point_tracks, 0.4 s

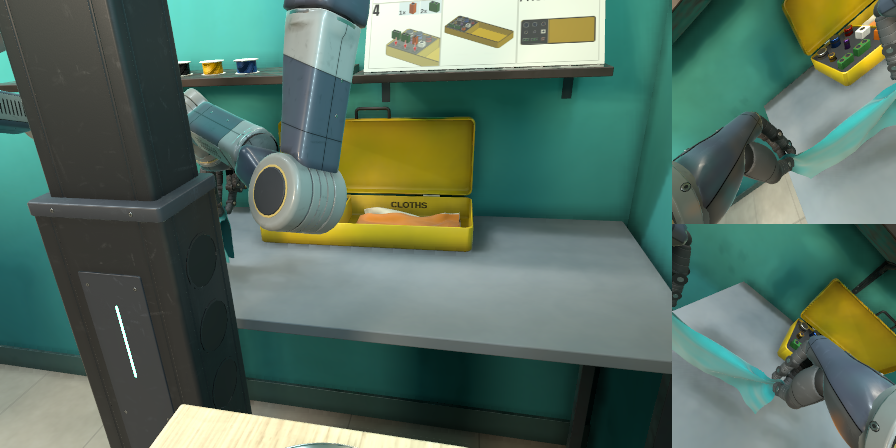R -225 -34 971, 2 90 43, 17 -43 89, 0, tips 15 34 124, 24 46 124, 3 44 124, -10 43 56, -22 42 51. L -425 -41 1022, 11 91 41, -32 42 -85, 0, tips 15 -36 124, 24 -48 125, 6 -50 125, -10 -43 56, -22 -42 51. Base. Camera 480, -6 -92 -39
0: (214.0, 147.2, 0.919)
1: (219.7, 207.7, 0.962)
2: (223.5, 203.7, 0.980)
3: (0.015, 0.034, 0.124)
4: (0.024, 0.046, 0.124)
5: (0.003, 0.044, 0.124)
6: (-0.010, 0.043, 0.056)
7: (-0.022, 0.042, 0.051)
10: (115.1, 147.6, 0.973)
11: (128.5, 205.0, 1.014)
12: (134.9, 201.4, 1.031)
13: (0.015, -0.036, 0.124)
14: (0.024, -0.048, 0.125)
15: (0.006, -0.050, 0.125)
16: (-0.010, -0.043, 0.056)
17: (-0.022, -0.042, 0.051)
base: (0.000, 0.000, 0.000)

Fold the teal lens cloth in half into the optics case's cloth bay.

0: (241.6, 145.1, 0.911)
1: (246.2, 206.1, 0.954)
2: (249.5, 202.1, 0.972)
3: (0.016, 0.051, 0.118)
4: (0.021, 0.039, 0.122)
5: (0.005, 0.039, 0.121)
6: (-0.010, 0.042, 0.056)
10: (139.8, 145.0, 0.966)
11: (152.6, 203.1, 1.005)
12: (158.8, 199.4, 1.023)
13: (0.017, -0.051, 0.119)
14: (0.021, -0.040, 0.121)
15: (0.006, -0.043, 0.121)
17: (-0.021, -0.041, 0.052)
